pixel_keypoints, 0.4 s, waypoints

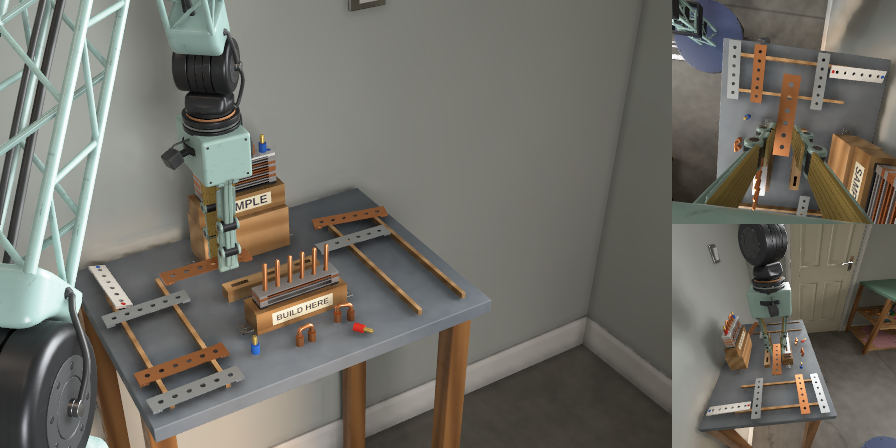R -193 46 1519, 0 84 54, -48 -47 74, 31. Base. Camera 1795, -1 -85 -53

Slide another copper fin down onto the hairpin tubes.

R445411502454512504443495500 B500500500
